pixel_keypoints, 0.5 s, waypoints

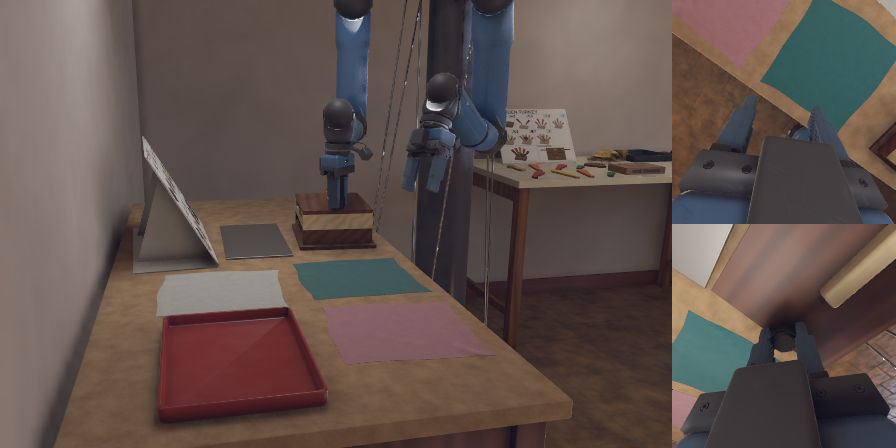R 4 -56 1642, -1 97 23, 48 -20 86, 28. L 184 -84 1392, -25 96 -14, -62 -5 79, 64. Base. Camera 460, 1 -97 -24

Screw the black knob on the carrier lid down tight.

R501396500493467508508465492 L595364500 B500500500
